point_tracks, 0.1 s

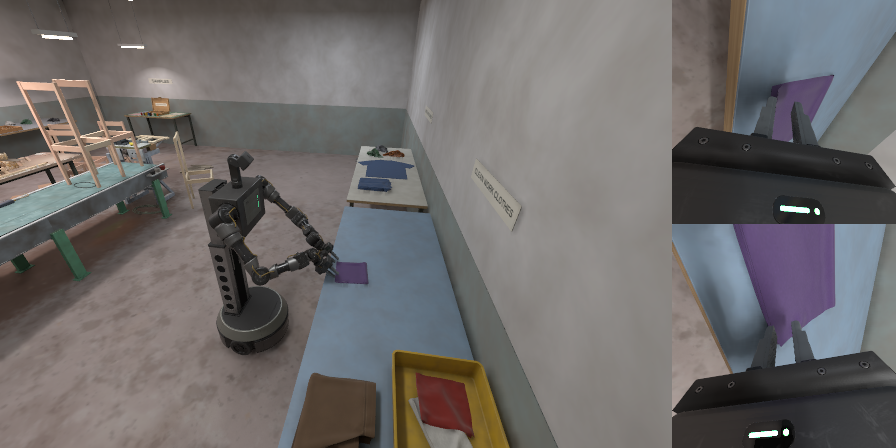R -5 312 1733, 70 62 35, 71 -60 -37, 22. L -3 236 1865, 70 67 26, 71 -60 -36, 22. Base. Camera 1180, 2 -86 -50
0: (320.1, 262.4, 1.692)
1: (331.8, 275.2, 1.741)
2: (336.6, 271.6, 1.726)
10: (321.7, 246.9, 1.834)
11: (336.8, 256.7, 1.857)
12: (332.3, 260.3, 1.873)
base: (0.000, 0.000, 0.000)

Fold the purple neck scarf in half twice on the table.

0: (318.4, 261.4, 1.688)
1: (330.0, 274.3, 1.738)
2: (334.8, 270.7, 1.723)
10: (320.1, 245.9, 1.830)
11: (335.2, 255.8, 1.854)
12: (330.6, 259.4, 1.870)
